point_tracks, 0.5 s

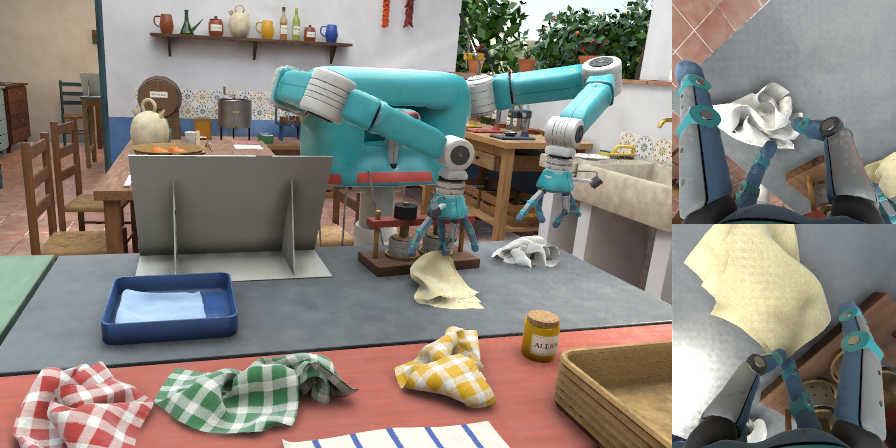R 238 55 1268, -5 96 27, -27 -27 92, 0, tips 0 -6 125, 76 0 122, 0 4 127, -76 0 122. L 516 -9 1390, -6 95 29, 42 29 -86, 27, tips 0 20 123, 95 0 110, 0 -20 123, -96 0 109. Base. Camera 452, 4 -96 -26
0: (448.4, 195.0, 1.236)
1: (445.1, 249.5, 1.259)
2: (441.0, 246.7, 1.277)
3: (0.000, -0.006, 0.125)
4: (0.076, 0.000, 0.122)
5: (0.000, 0.004, 0.127)
6: (-0.076, 0.000, 0.122)
10: (556.5, 170.7, 1.355)
11: (555.5, 222.2, 1.370)
12: (541.0, 216.7, 1.411)
13: (0.000, 0.020, 0.123)
14: (0.095, 0.000, 0.110)
15: (0.000, -0.020, 0.123)
16: (-0.096, 0.000, 0.109)
base: (0.000, 0.000, 0.000)

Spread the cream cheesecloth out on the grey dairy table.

0: (447.2, 189.8, 1.226)
1: (443.8, 244.8, 1.249)
2: (440.0, 242.0, 1.268)
3: (0.000, 0.027, 0.096)
5: (0.000, -0.045, 0.078)
10: (556.4, 170.6, 1.355)
11: (555.4, 222.1, 1.370)
12: (540.8, 216.5, 1.411)
13: (0.000, 0.021, 0.123)
14: (0.096, 0.000, 0.108)
15: (0.000, -0.021, 0.123)
16: (-0.096, 0.000, 0.108)
